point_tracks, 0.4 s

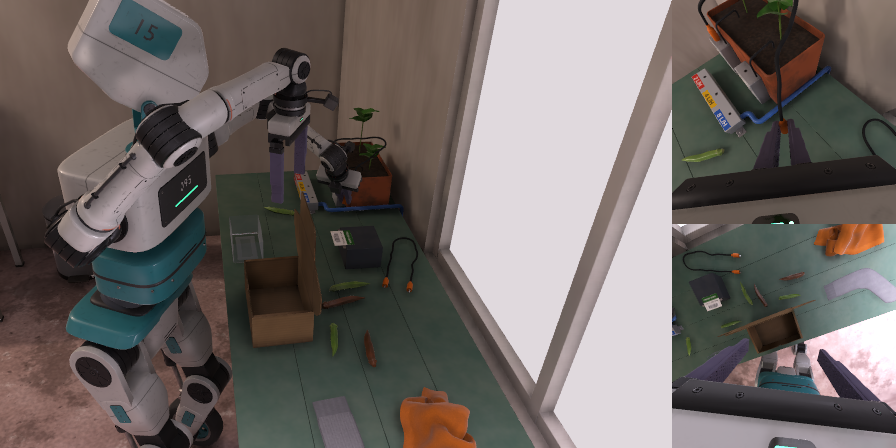R -103 -92 1278, -6 84 54, -28 51 -81, 128. L 29 -82 1880, 14 41 90, 93 25 -26, 14. Base. Camera 1052, 6 -84 -54
0: (288.9, 130.6, 1.213)
1: (299.3, 166.6, 1.338)
2: (275.7, 197.0, 1.218)
10: (339.1, 179.9, 1.772)
11: (349.1, 198.8, 1.876)
12: (339.1, 196.3, 1.884)
base: (0.000, 0.000, 0.000)

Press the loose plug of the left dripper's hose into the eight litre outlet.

0: (288.8, 130.6, 1.213)
1: (299.3, 166.6, 1.338)
2: (275.7, 197.0, 1.218)
10: (317.6, 179.7, 1.811)
11: (329.5, 185.4, 1.925)
12: (323.7, 184.1, 1.930)
